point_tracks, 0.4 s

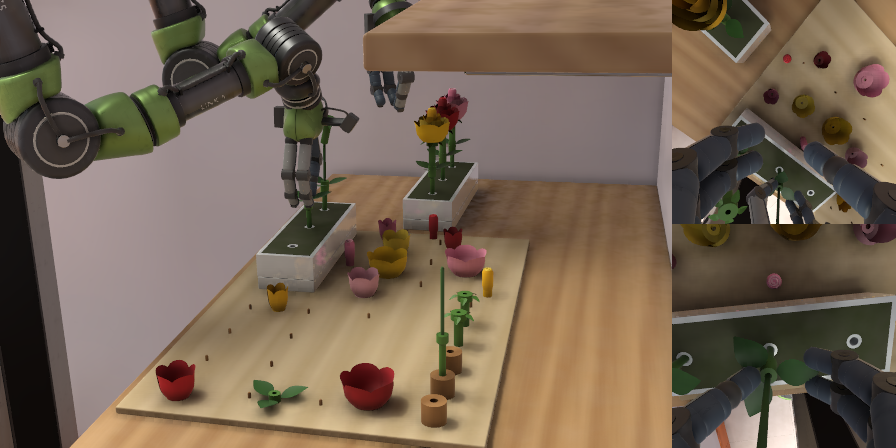R -46 -47 1467, 1 96 29, -26 28 -92, 32, tips 0 -26 145, 12 23 146, -12 23 147. L 89 -195 1489, 4 95 32, 35 29 -89, 29, tips 0 23 146, 12 -23 147, -12 -23 147. Base. Camera 546, -4 -95 -32
0: (303.2, 114.6, 1.433)
1: (309.6, 188.0, 1.491)
2: (299.9, 196.5, 1.443)
3: (0.000, -0.026, 0.145)
4: (0.012, 0.023, 0.146)
5: (-0.012, 0.023, 0.147)
10: (390.3, 19.0, 1.450)
11: (398.5, 100.0, 1.467)
12: (385.8, 94.6, 1.510)
13: (0.000, 0.023, 0.146)
14: (0.012, -0.023, 0.147)
15: (-0.012, -0.023, 0.147)
base: (0.000, 0.000, 0.000)

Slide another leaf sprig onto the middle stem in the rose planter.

0: (301.6, 81.4, 1.416)
1: (309.0, 156.4, 1.479)
2: (297.4, 165.1, 1.423)
3: (0.000, -0.031, 0.145)
4: (0.012, 0.028, 0.147)
5: (-0.012, 0.028, 0.147)
13: (0.000, 0.024, 0.146)
